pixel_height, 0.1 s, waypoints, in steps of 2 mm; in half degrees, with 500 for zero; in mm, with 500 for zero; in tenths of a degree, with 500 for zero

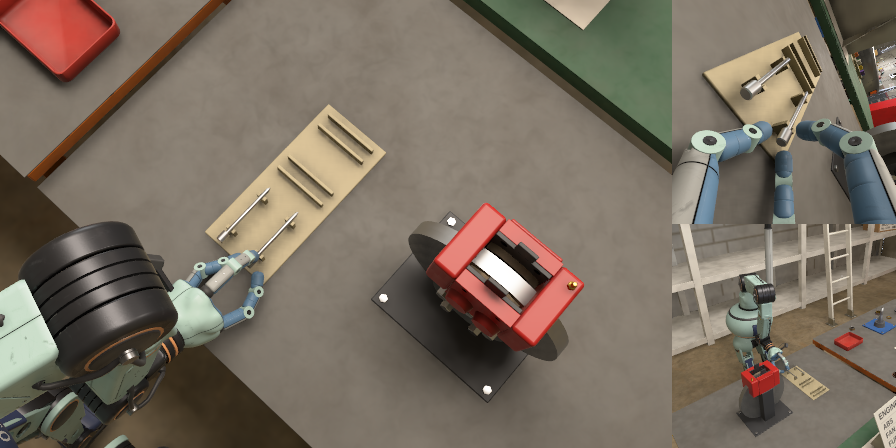R -127 1049 194, 61 42 67, 78 -45 -43, 28, tips 0 -22 147, 19 11 147, -19 10 146. Base. Camera 1837, 0 97 24, 100 0 0

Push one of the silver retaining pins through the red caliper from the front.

R249263393498499500501t500500500i499500500m500500500 B501500500
